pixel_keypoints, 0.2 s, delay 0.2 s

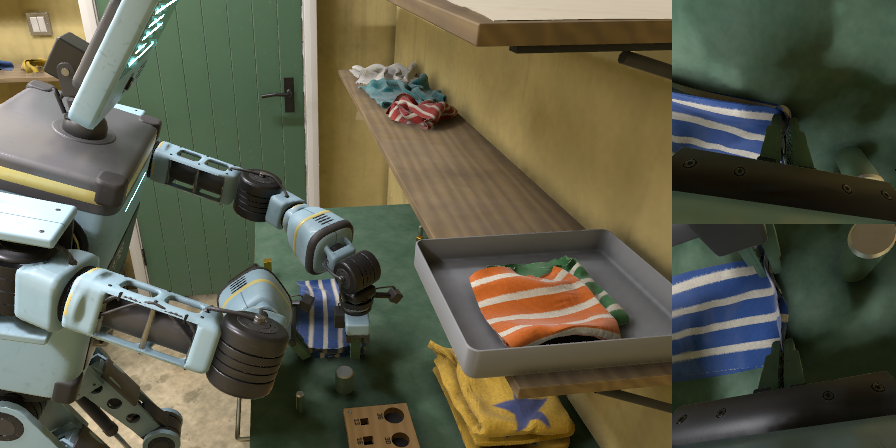R -69 272 1157, 46 72 51, 6 55 -83, 3. L 40 272 1163, -1 86 51, 5 51 -86, 8. Base. Camera 1600, 0 -88 -47

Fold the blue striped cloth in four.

R438635500467684498467693503 L519622503518696501517678506 B500500500
